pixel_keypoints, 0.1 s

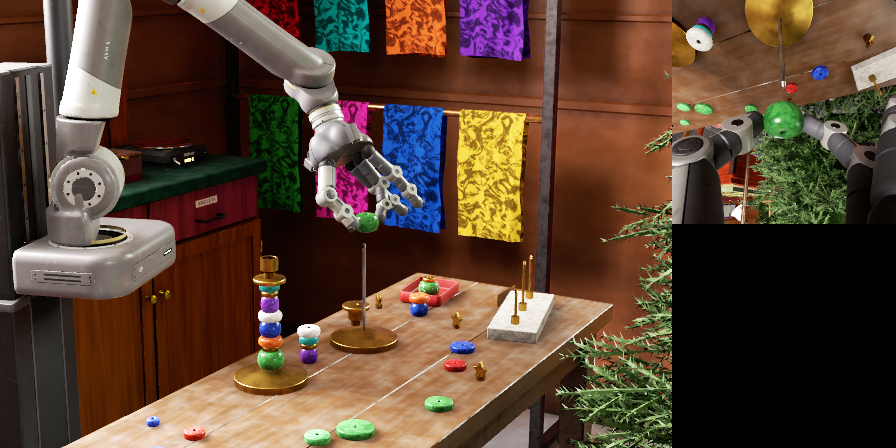R 51 -15 1936, 36 92 -16, 80 -21 57, 37, tips 0 -32 176, 30 108 171, 0 29 177, -30 98 175. Camera 669, 0 -97 -23

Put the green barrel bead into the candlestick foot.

R501399504516495506535487502t500511497i500500500m500485495r500500500
